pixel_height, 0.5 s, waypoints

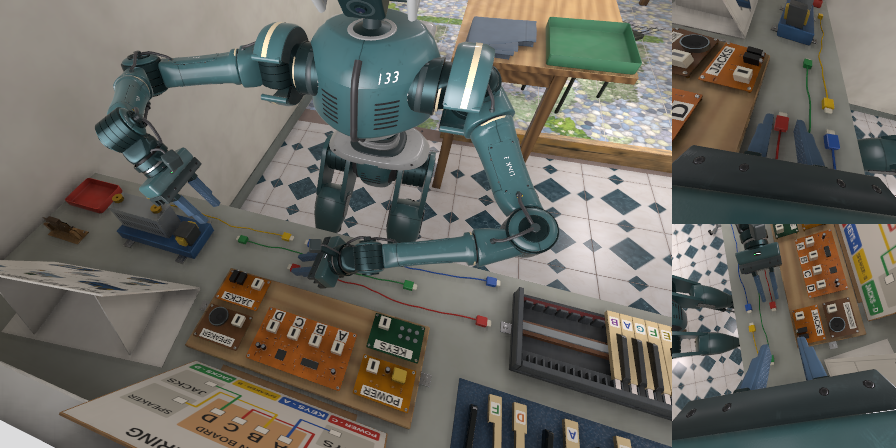R -299 551 472, 47 87 -17, -33 0 -94, 38. L -126 736 444, -77 57 29, 33 -3 94, 30. Base. Camera 770, -4 79 61, 100 5 0

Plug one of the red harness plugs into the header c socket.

R206209220500500500500 L297267017499501500479 B500500500
